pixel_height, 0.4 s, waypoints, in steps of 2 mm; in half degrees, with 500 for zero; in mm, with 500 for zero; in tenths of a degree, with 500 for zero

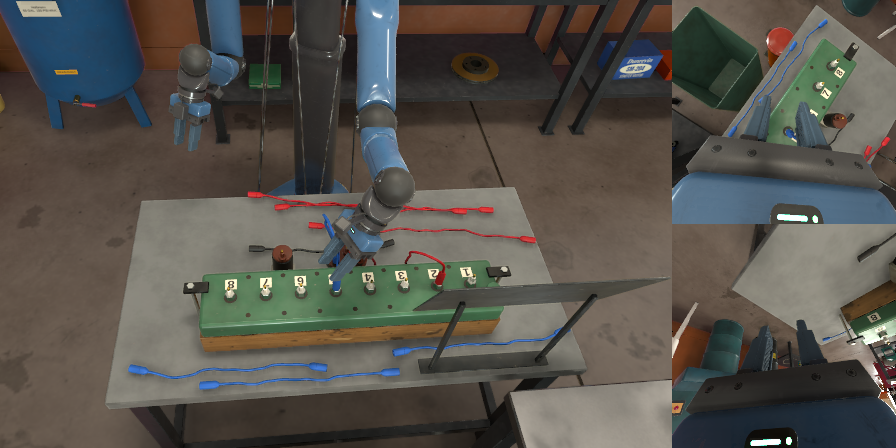R -354 974 1011, -20 91 -37, 88 0 -48, 36. L 35 896 578, -49 82 -29, -51 0 86, 36. Base. Camera 2038, 4 79 61, 100 -5 0

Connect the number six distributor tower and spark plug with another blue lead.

R185142532500500500500 L330266571500500500500 B558470426
